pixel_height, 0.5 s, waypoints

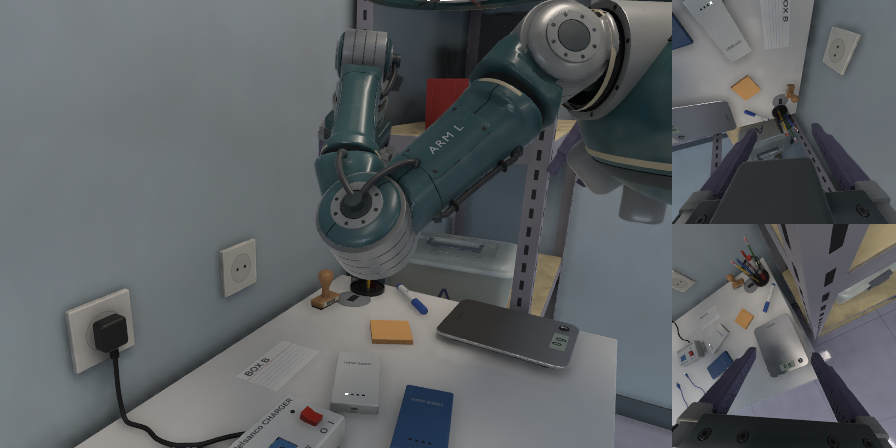R 410 138 821, -40 90 14, 84 30 46, 80. L 27 151 715, -2 81 59, -88 -30 38, 80. Camera 434, 0 28 96, 100 -2 0

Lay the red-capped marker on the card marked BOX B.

R569174293 L351191280
